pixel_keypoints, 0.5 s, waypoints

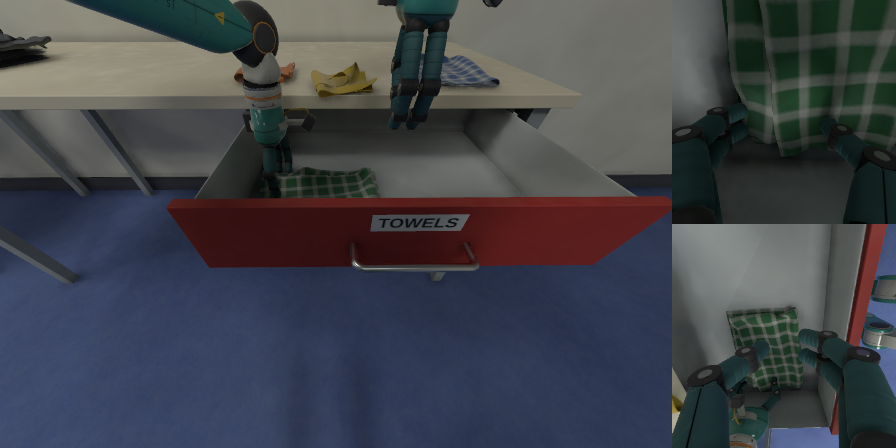R 87 -152 302, -1 70 72, 1 72 -70, 29, tips 0 -24 145, 12 23 146, -12 22 146. L -120 -98 480, -1 71 71, 0 71 -71, 74, tips 0 46 146, 12 -45 147, -12 -46 147. Base. Head 0 46. Camera 944, 0 -70 -72

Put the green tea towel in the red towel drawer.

R591139501560320505567342495t500500500i500500500m500500500 L433342516442441533446416492t500487499i500512499m500512499 B500500500
